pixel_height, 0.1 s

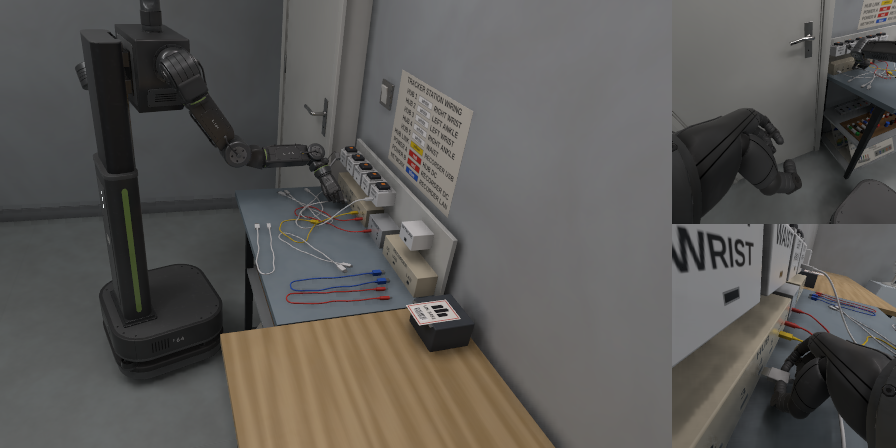R 106 825 1614, 49 87 9, 23 -3 -97, 5, tips 13 26 91, 15 50 93, 6 38 53, -9 37 47, -19 36 42. L -551 663 2071, 16 85 -50, -95 0 -31, 15, tips 14 -20 90, 14 -58 91, 6 -37 62, -8 -34 56, -18 -33 50. Base. Camera 843, 5 49 87, 100 -10 0

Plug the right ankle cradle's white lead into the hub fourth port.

R343201018499500500495t503514494i503487492m500500500r500500500l501499500 L190104180500500500500t500500500i500499501m500500499r500500500l500500500
